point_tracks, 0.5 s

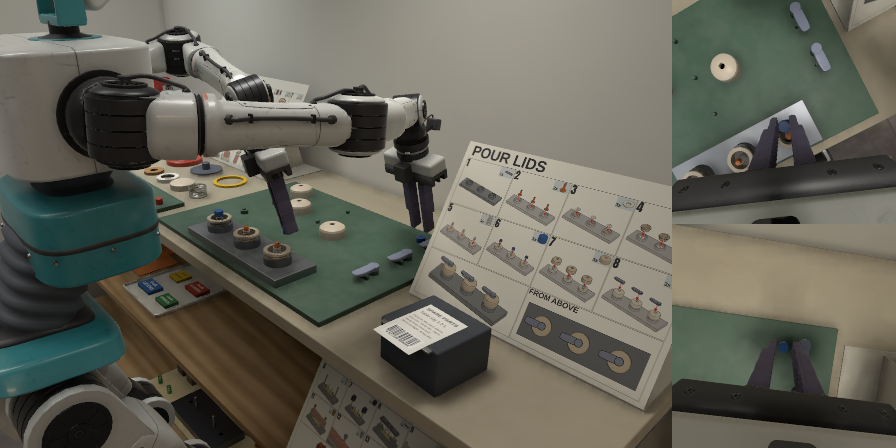R 185 -3 1223, 19 83 53, 65 30 -70, 26. L -91 1 1098, 24 86 45, 36 36 -86, 18. Base. Camera 528, -1 -92 -39
0: (414.6, 173.0, 1.160)
1: (413.1, 218.7, 1.239)
2: (429.2, 225.0, 1.207)
10: (269.9, 167.2, 1.043)
11: (290.6, 226.9, 1.081)
12: (285.0, 219.8, 1.114)
base: (0.000, 0.000, 0.000)

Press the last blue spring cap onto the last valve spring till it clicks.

0: (414.6, 173.2, 1.161)
1: (413.1, 218.9, 1.240)
2: (429.1, 225.1, 1.208)
10: (265.0, 169.3, 1.037)
11: (285.2, 228.5, 1.079)
12: (281.0, 223.1, 1.104)
